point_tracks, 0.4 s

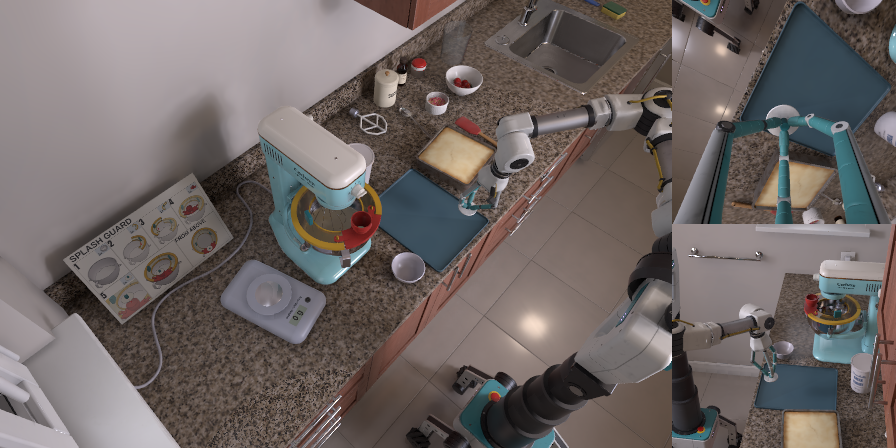R 421 -61 1453, -15 43 89, -70 -68 21, 12, tips 0 -11 199, 11 7 199, -11 7 199. Base. Camera 1296, 0 -56 -83
0: (485.6, 184.4, 1.346)
1: (472.6, 206.9, 1.449)
2: (464.9, 200.0, 1.456)
3: (0.000, -0.011, 0.199)
4: (0.011, 0.007, 0.199)
5: (-0.011, 0.007, 0.199)
base: (0.000, 0.000, 0.000)

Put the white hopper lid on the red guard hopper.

0: (475.3, 181.6, 1.249)
1: (461.5, 205.2, 1.353)
2: (456.3, 200.7, 1.358)
3: (0.000, -0.007, 0.198)
4: (0.005, 0.003, 0.197)
5: (-0.004, 0.003, 0.197)
